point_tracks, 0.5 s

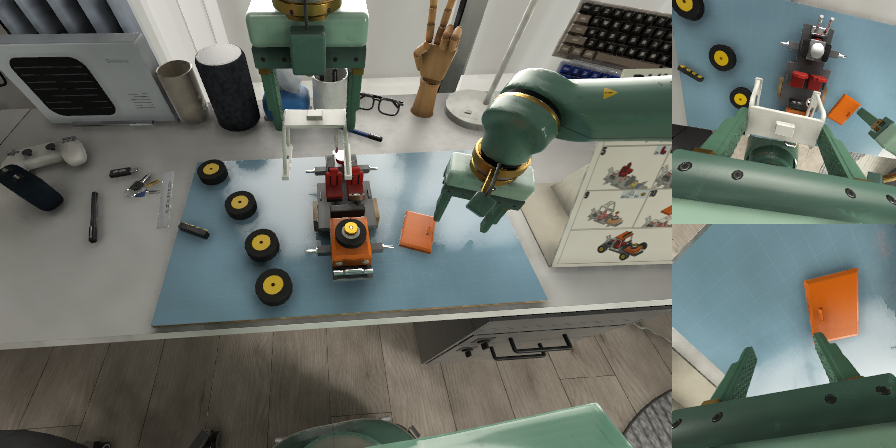R 219 -9 501, 0 56 83, -95 -24 17, 69. L -27 -134 366, -1 57 82, 100 -1 2, 80. Base. Head -9 56. Camera 457, 0 -56 -83
0: (491.7, 168.2, 0.401)
1: (487.5, 224.1, 0.493)
2: (435.0, 211.7, 0.508)
10: (306.8, 4.1, 0.267)
11: (353.0, 116.9, 0.367)
12: (274.5, 117.5, 0.365)
base: (0.000, 0.000, 0.000)
head: (-0.163, 0.977)

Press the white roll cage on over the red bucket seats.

0: (491.7, 168.2, 0.401)
1: (487.5, 224.2, 0.493)
2: (434.9, 211.8, 0.508)
10: (349.1, 81.1, 0.352)
11: (374.3, 154.1, 0.453)
12: (317.1, 156.6, 0.449)
